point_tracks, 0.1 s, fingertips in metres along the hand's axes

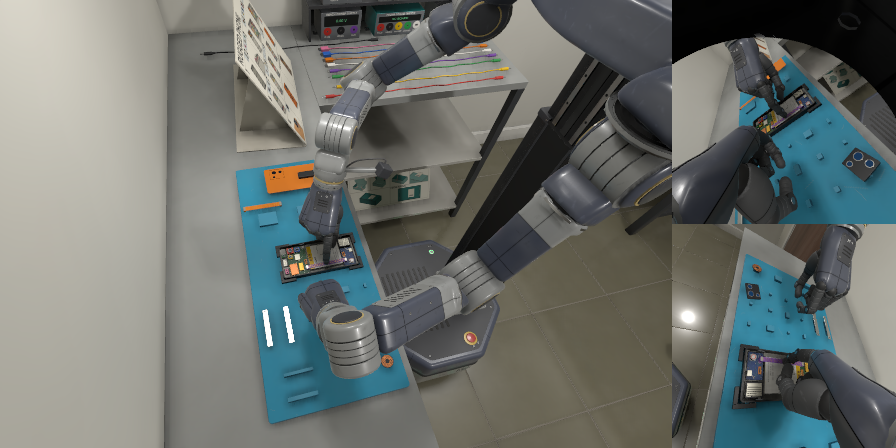R -17 22 814, 0 41 91, -28 88 -40, 0, tips 33 78 94, 29 109 121, 5 40 64, -10 37 59, -22 38 55. L -11 177 699, -5 57 82, 30 79 -53, 4, tips 18 -33 106, 18 -61 108, 6 -43 74, -10 -41 66, -21 -39 60. Base. Camera 1518, 5 -57 -82
0: (326.6, 208.8, 0.705)
1: (328.8, 228.9, 0.818)
2: (326.2, 236.8, 0.810)
3 thumb: (0.033, 0.078, 0.094)
4 index: (0.029, 0.109, 0.121)
5 middle: (0.005, 0.040, 0.064)
6 ring: (-0.010, 0.037, 0.059)
7 little: (-0.022, 0.038, 0.055)
10: (332.2, 288.7, 0.601)
11: (331.1, 320.9, 0.693)
12: (327.4, 309.3, 0.705)
13 thumb: (0.018, -0.033, 0.106)
14 index: (0.018, -0.061, 0.108)
15 middle: (0.006, -0.043, 0.074)
16 ring: (-0.010, -0.041, 0.066)
17 little: (-0.021, -0.039, 0.060)
base: (0.000, 0.000, 0.000)

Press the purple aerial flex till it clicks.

0: (326.2, 213.1, 0.717)
1: (328.5, 232.0, 0.830)
2: (326.0, 239.9, 0.822)
3 thumb: (0.033, 0.078, 0.095)
4 index: (0.028, 0.109, 0.121)
7 little: (-0.022, 0.037, 0.055)
10: (332.3, 288.4, 0.601)
11: (331.2, 320.7, 0.693)
12: (327.5, 309.2, 0.705)
15 middle: (0.006, -0.044, 0.074)
17 little: (-0.022, -0.039, 0.059)
